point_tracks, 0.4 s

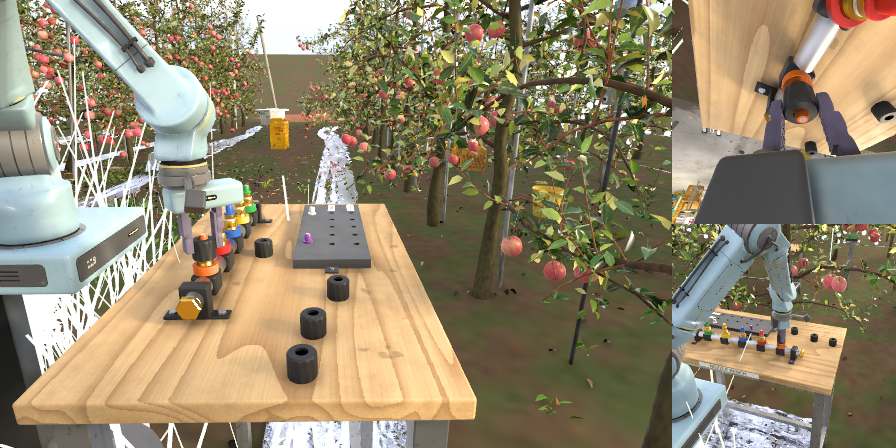R -209 29 617, 0 95 30, 79 -19 59, 32. Camera 1155, 0 -95 -30
0: (182.0, 160.7, 0.581)
1: (173.0, 247.0, 0.602)
2: (208.5, 239.3, 0.632)

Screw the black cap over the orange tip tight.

0: (181.8, 160.1, 0.586)
1: (175.6, 243.7, 0.615)
2: (206.0, 240.2, 0.629)
